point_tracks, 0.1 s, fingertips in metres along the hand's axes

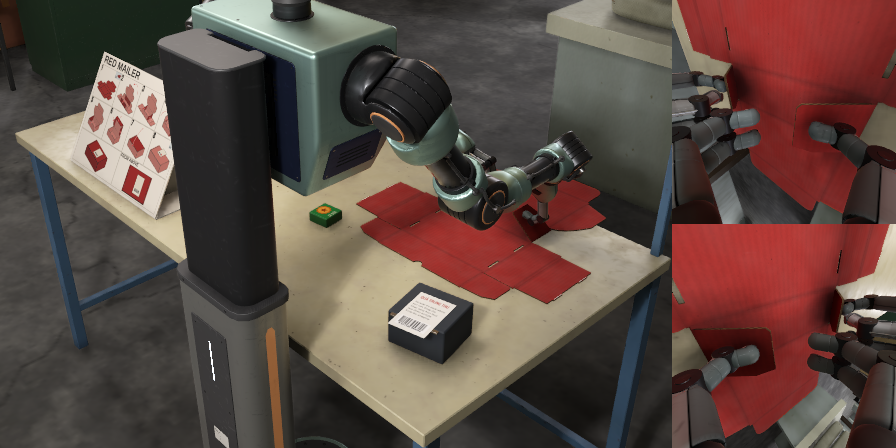R 402 -44 1934, -27 41 87, -55 -81 21, 45, tips 0 -32 131, 12 30 130, -12 30 130. L 334 -81 2000, 51 85 12, -52 20 83, 45, tips 0 32 130, 12 -30 130, -12 -30 131. Base. Camera 1048, -3 -85 -52
0: (540.7, 179.1, 1.829)
1: (523.9, 215.2, 1.927)
2: (506.5, 191.7, 1.941)
3 thumb: (0.000, -0.032, 0.131)
4 index: (0.012, 0.030, 0.130)
5 middle: (-0.012, 0.030, 0.130)
10: (453.8, 143.0, 1.985)
11: (470.4, 190.9, 2.026)
12: (489.1, 184.4, 1.973)
13 thumb: (0.000, 0.032, 0.130)
14 index: (0.012, -0.030, 0.130)
15 middle: (-0.012, -0.030, 0.131)
base: (0.000, 0.000, 0.000)

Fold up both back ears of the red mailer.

0: (537.5, 185.5, 1.844)
1: (520.0, 220.5, 1.943)
2: (502.9, 196.4, 1.956)
3 thumb: (0.000, -0.032, 0.130)
10: (455.5, 151.1, 1.991)
11: (473.5, 198.7, 2.029)
12: (491.9, 191.5, 1.975)
13 thumb: (0.000, 0.033, 0.130)
